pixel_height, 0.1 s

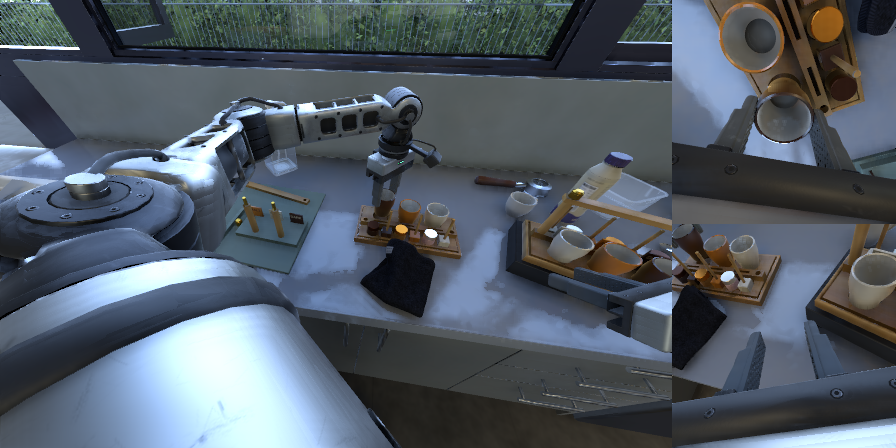R 377 315 191, -19 58 80, 97 0 23, 41. L 124 353 453, 0 100 0, -76 1 -65, 52. Base. Head 48 45. Camera 438, 0 71 71, 100 0 0

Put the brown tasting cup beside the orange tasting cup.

R571278124 L383197080500500500489 B500500500
